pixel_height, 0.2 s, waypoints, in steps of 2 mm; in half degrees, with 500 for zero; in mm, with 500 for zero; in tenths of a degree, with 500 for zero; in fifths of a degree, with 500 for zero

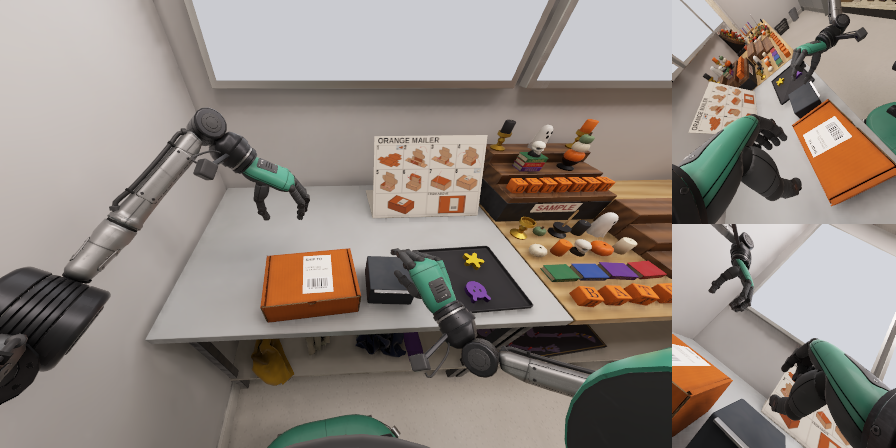R 146 424 321, -32 50 81, -24 -86 44, 25, tips 15 19 124, 15 74 126, 7 44 74, -10 40 66, -22 39 60. L -120 340 398, 0 100 0, -99 0 -11, 61, tips 15 -9 124, 21 -85 125, 4 -84 125, -13 -85 122, -28 -87 109. Base. Head -9 40. Camera 1382, 1 68 73, 100 -1 0

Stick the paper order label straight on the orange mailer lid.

done
